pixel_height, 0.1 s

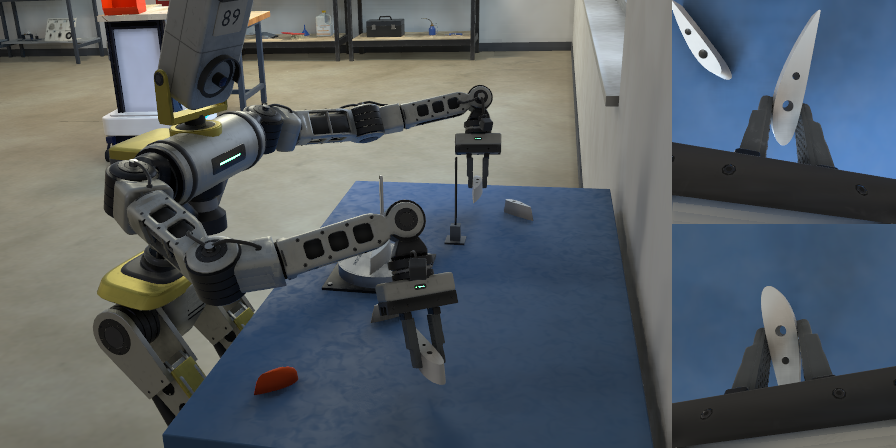R 106 616 1036, 13 89 -44, -96 0 -28, 26. L 317 617 1852, -7 92 -39, -99 0 16, 23. Base. Camera 681, -2 36 93, 100 5 0

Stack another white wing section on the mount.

R423338080500485500474 L476182064500500500478 B500500500
